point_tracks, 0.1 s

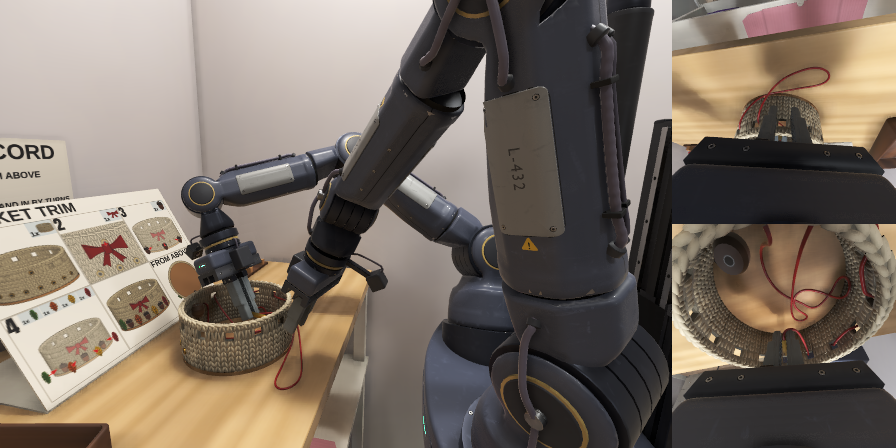R -159 159 610, 38 93 -1, 45 -18 88, 7. L -67 163 563, -39 85 36, -45 17 -88, 19. Base. Camera 347, 1 -98 -20
0: (223.3, 249.3, 0.611)
1: (242.8, 313.3, 0.598)
2: (252.8, 307.4, 0.622)
10: (321.6, 262.4, 0.519)
11: (288.4, 324.8, 0.546)
12: (301.2, 315.0, 0.580)
base: (0.000, 0.000, 0.000)

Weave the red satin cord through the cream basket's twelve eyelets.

0: (227.0, 249.3, 0.607)
1: (247.8, 313.0, 0.597)
2: (255.2, 308.6, 0.615)
10: (320.3, 262.6, 0.520)
11: (287.3, 324.8, 0.547)
12: (300.1, 315.0, 0.581)
